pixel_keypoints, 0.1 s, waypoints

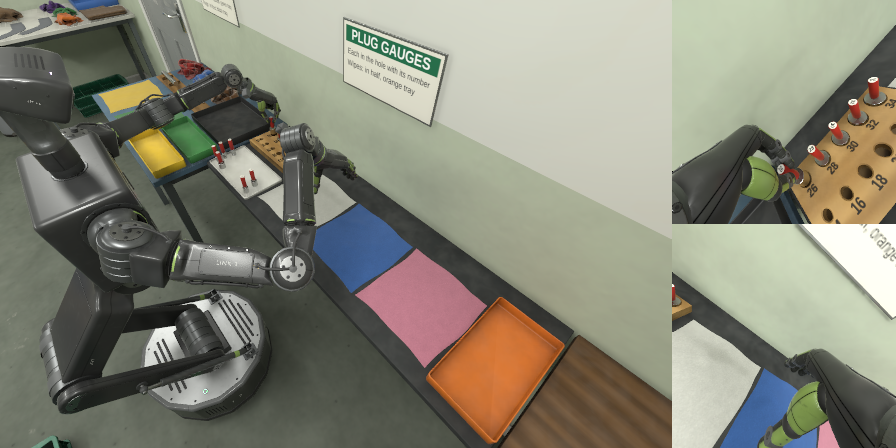R -14 -124 925, 1 66 75, 77 -49 41, 96, tips 15 -12 123, 21 106 124, 4 106 125, -13 107 122, -28 104 102. L -267 -430 1304, 3 66 75, -90 34 -26, 5, tips 15 -36 124, 23 -54 125, 6 -59 126, -10 -43 56, -22 -42 51. Base. Camera 794, -1 -66 -75

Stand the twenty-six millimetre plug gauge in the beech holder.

R493384500478449500509423500 L429303503434345505436344502t500483494i499506498m499511495r500501500l500500500 B500500500
